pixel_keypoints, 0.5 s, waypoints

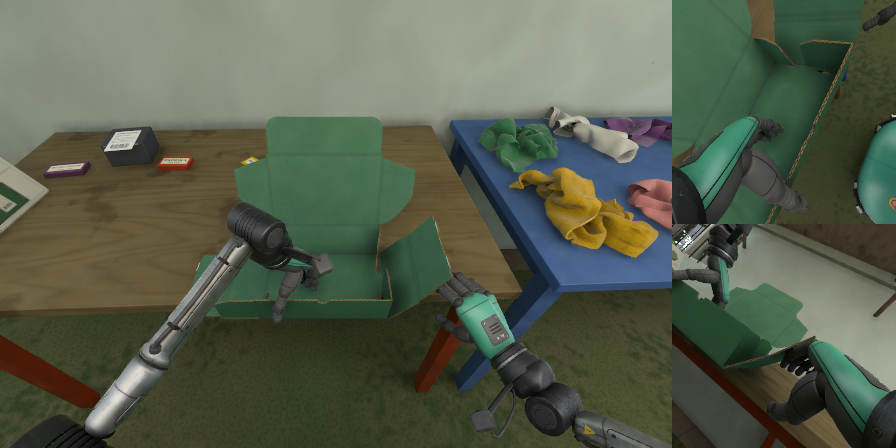R 193 149 586, -36 -7 93, -27 -95 -17, 55, tips 15 12 124, 21 81 125, 4 83 125, -12 83 122, -27 84 109. L -78 146 590, -16 88 45, -48 33 -81, 96, tips 15 9 123, 21 -105 124, 4 -107 124, -13 -107 122, -28 -104 102. Base. Head -2 40. Camera 1336, 0 -71 -71

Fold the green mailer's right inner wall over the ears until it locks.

R647568466606605451585558476t500500500i500501500m500499500r500500500l500500500 L467540523440642515474600509t498497500i500500500m501490500l500500500 B500500500 E502499
